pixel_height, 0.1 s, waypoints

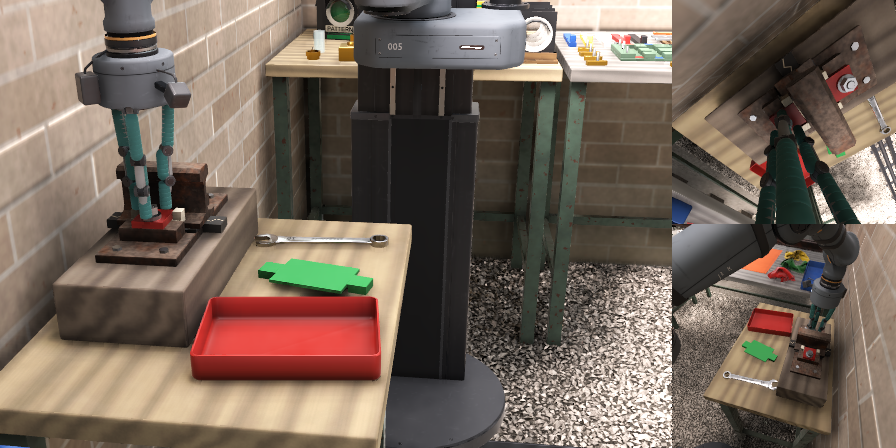R -255 379 1033, 1 100 1, 1 -1 100, 29. Base. Camera 521, 0 37 93, 100 1 0

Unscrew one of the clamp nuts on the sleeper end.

R148202142500532501500 B500500500
